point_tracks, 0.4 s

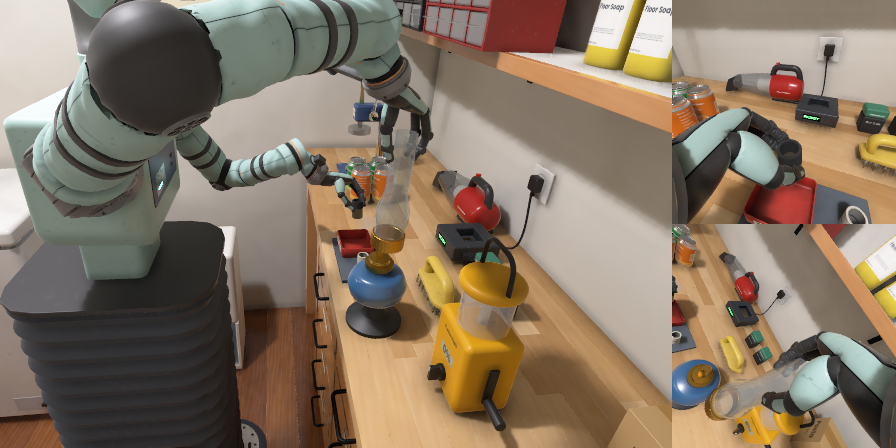R 100 -109 658, -5 87 49, 85 -22 47, 29, tips 12 18 104, 20 58 105, 5 61 105. L 54 -47 1085, 49 87 -7, -68 33 -66, 22, tips 12 -22 104, 18 -55 105, 3 -56 105. Base. Camera 622, 4 -88 -48
0: (410.9, 70.7, 0.599)
1: (387.7, 154.6, 0.646)
2: (412.5, 150.2, 0.669)
3: (0.012, 0.018, 0.104)
4: (0.020, 0.058, 0.105)
5: (0.005, 0.061, 0.105)
10: (333.2, 163.7, 1.094)
11: (350.9, 206.9, 1.072)
12: (361.5, 202.0, 1.099)
13: (0.012, -0.022, 0.104)
14: (0.018, -0.055, 0.105)
15: (0.003, -0.056, 0.105)
base: (0.000, 0.000, 0.000)

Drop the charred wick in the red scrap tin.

0: (411.1, 70.6, 0.599)
1: (391.7, 153.8, 0.649)
2: (409.0, 150.7, 0.665)
3: (0.015, 0.036, 0.100)
4: (0.019, 0.051, 0.103)
5: (0.004, 0.050, 0.101)
10: (331.7, 180.7, 1.128)
11: (351.1, 221.8, 1.111)
12: (357.6, 218.5, 1.129)
13: (0.013, -0.026, 0.103)
14: (0.018, -0.052, 0.104)
15: (0.003, -0.053, 0.104)
